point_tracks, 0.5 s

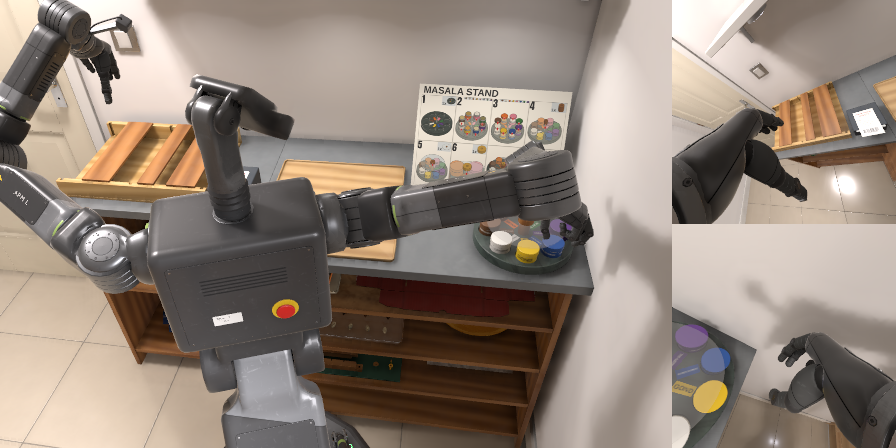R 505 28 1268, 5 75 66, 96 16 -25, 45, tips 15 17 124, 24 77 125, 6 77 125, -10 41 66, -21 39 59. L -510 -313 1281, 5 75 66, 18 65 -74, 96, tips 15 12 123, 21 -106 124, 4 -106 125, -13 -107 122, -28 -104 102. Base. Camera 1053, -5 -75 -66
0: (572.5, 193.5, 1.189)
1: (545.0, 233.2, 1.276)
2: (575.4, 237.9, 1.260)
3: (0.015, 0.017, 0.124)
4: (0.024, 0.077, 0.125)
5: (0.006, 0.077, 0.125)
6: (-0.010, 0.041, 0.066)
7: (-0.021, 0.039, 0.059)
10: (92.7, 33.9, 1.201)
11: (107.1, 97.5, 1.238)
12: (113.1, 73.6, 1.323)
13: (0.015, 0.012, 0.123)
14: (0.021, -0.106, 0.124)
15: (0.004, -0.106, 0.125)
16: (-0.013, -0.107, 0.122)
17: (-0.028, -0.104, 0.102)
base: (0.000, 0.000, 0.000)

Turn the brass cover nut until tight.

done
